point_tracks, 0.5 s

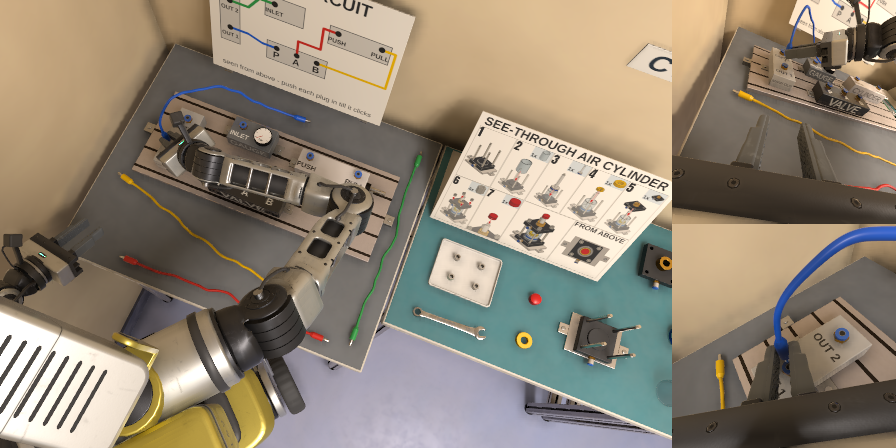R -377 -191 1181, -62 -36 70, 68 -69 25, 12. L -512 10 1090, 52 -61 60, 85 43 -30, 33. Base. Camera 1182, 6 -30 -95
0: (190.0, 152.3, 1.096)
1: (162.1, 143.0, 1.177)
2: (173.0, 133.8, 1.185)
10: (39.8, 266.3, 1.018)
11: (98.1, 233.5, 1.082)
12: (80.1, 222.6, 1.097)
base: (0.000, 0.000, 0.000)

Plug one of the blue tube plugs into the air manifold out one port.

0: (189.8, 152.0, 1.095)
1: (164.0, 141.0, 1.177)
2: (170.7, 135.3, 1.182)
10: (39.8, 266.2, 1.018)
11: (98.2, 233.5, 1.082)
12: (80.1, 222.6, 1.098)
